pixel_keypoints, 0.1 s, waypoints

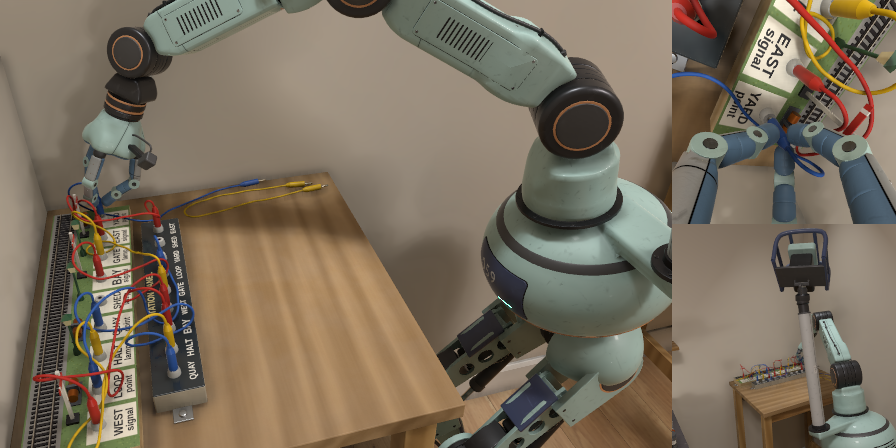R -390 -46 1032, -39 84 37, -87 -21 -45, 9, tips 0 -13 146, 10 6 147, -11 7 146. Base. Camera 612, 0 -83 -55

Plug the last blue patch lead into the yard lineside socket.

R263347484272449497250449494t500498500i504502500m498500500 B500500500
